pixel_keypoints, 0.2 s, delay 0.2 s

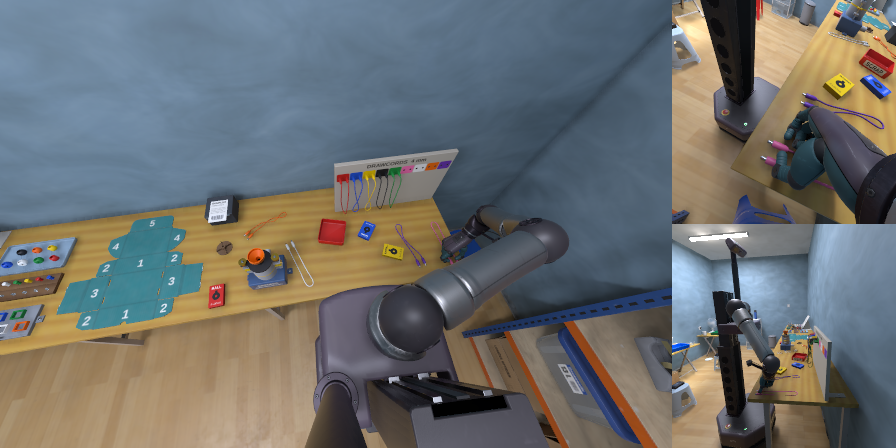R 488 156 946, 16 74 65, -97 24 -3, 10, tips 18 30 106, 17 65 108, 6 44 74, -10 40 66, -22 40 60. Base. Camera 901, 0 -51 -86

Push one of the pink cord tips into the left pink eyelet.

R615528509610557508606558508t500500500i500500500m500500500r500500500l500500500 B500500500
